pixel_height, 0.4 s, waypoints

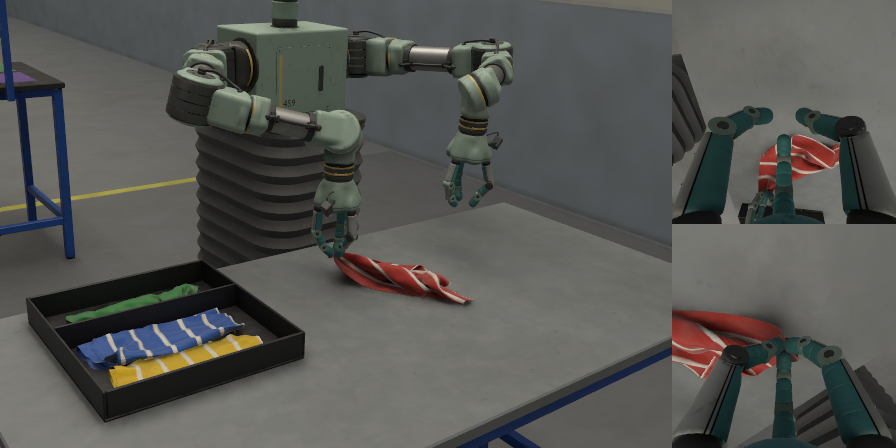R 22 588 1472, 0 100 0, -72 0 69, 3, tips 0 -9 146, 8 5 146, -9 5 146. L 294 520 1626, -4 100 4, 94 5 -35, 31, tips 0 24 147, 20 -11 147, -21 -12 147. Base. Camera 655, 1 34 94, 100 -4 0

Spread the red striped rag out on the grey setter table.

R353246067499497500527t500525483i469482473m532482473 L461197134500500500500t500500500i499500500m500500500 B493479490
